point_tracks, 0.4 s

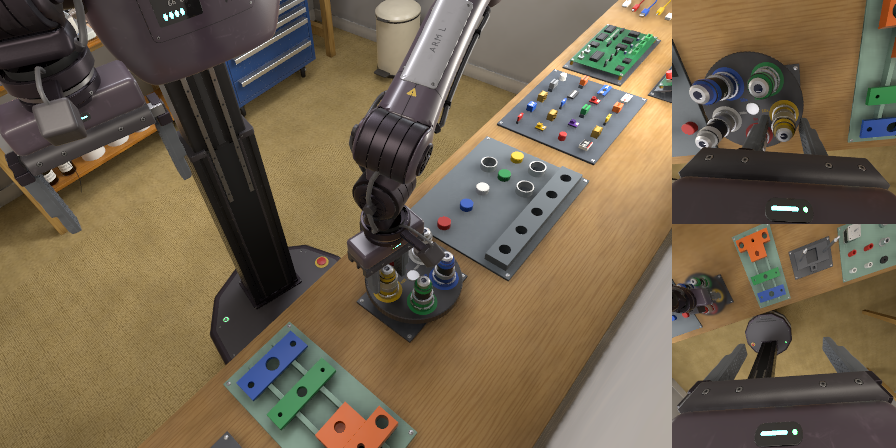R -216 -33 482, 10 64 76, -83 48 -29, 110. L 84 86 762, 10 64 76, -81 50 -31, 44. Base. Camera 1581, -10 -64 -76
0: (62.8, 91.8, 0.390)
1: (184.2, 163.0, 0.501)
2: (63.6, 220.6, 0.463)
10: (384.7, 229.3, 0.671)
11: (370.9, 285.9, 0.753)
12: (401.1, 265.3, 0.772)
base: (0.000, 0.000, 0.000)

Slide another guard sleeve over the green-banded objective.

0: (62.8, 91.5, 0.390)
1: (184.0, 162.9, 0.501)
2: (63.4, 220.4, 0.463)
10: (385.6, 216.3, 0.652)
11: (371.3, 275.9, 0.734)
12: (402.2, 255.1, 0.753)
